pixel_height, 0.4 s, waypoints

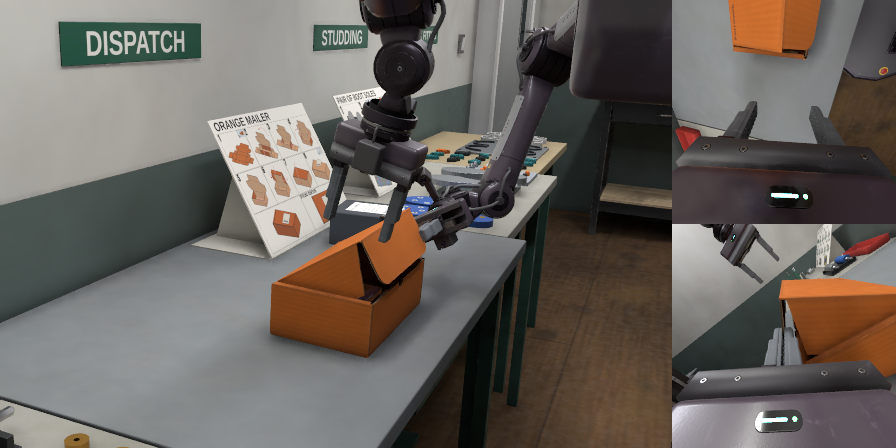R 158 350 1218, -40 0 -91, -79 50 35, 2. L 39 257 954, -22 97 10, 89 24 -39, 70. Base. Camera 477, 1 27 96, 100 -4 0

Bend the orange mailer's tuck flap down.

R427212166470500433499 L357220219500500500500 B500500500
